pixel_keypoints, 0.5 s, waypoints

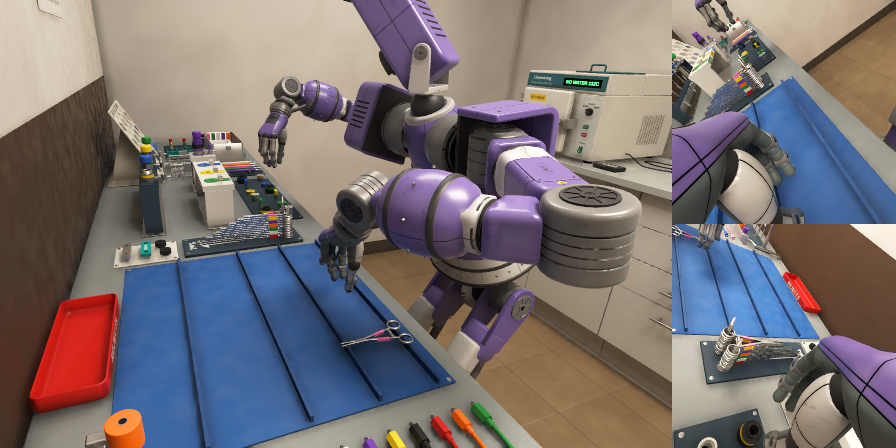R -178 -186 1249, -3 93 37, -38 33 -86, 28, tips 15 25 125, 24 68 125, 6 68 125, -10 40 66. L 14 104 804, -2 93 37, 39 35 -85, 32, tips 15 -23 124, 24 -70 126, 7 -70 126, -10 -40 66. Base. Camera 462, 3 -93 -37

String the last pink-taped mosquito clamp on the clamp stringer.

R438343500442404497436407503t500500500i500499500m500501500r500500501 L543547389547655388531628401t500500500i500499500m500500500r500500500 B500500500
